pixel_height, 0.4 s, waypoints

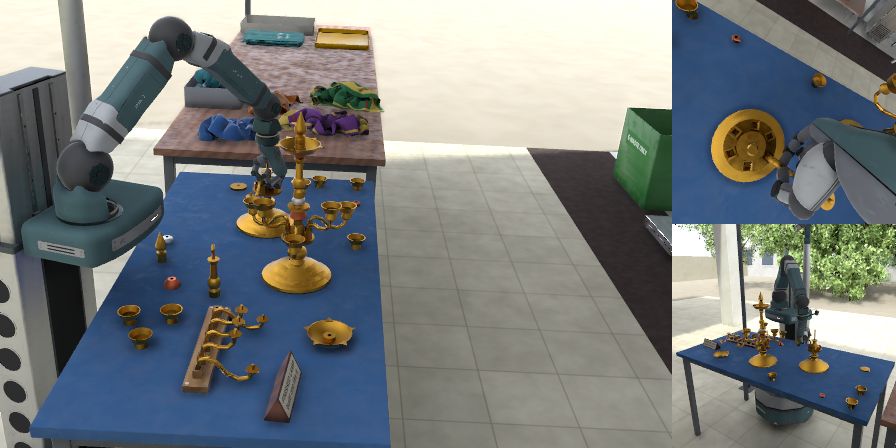R -177 782 1918, -55 81 23, 77 59 -26, 0, tips 16 36 105, 20 54 108, 7 45 63. Base. Camera 931, 2 42 91, 100 -4 0

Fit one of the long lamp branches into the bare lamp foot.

R259183150499499500509t501492500i498512499m500499505 B500500500
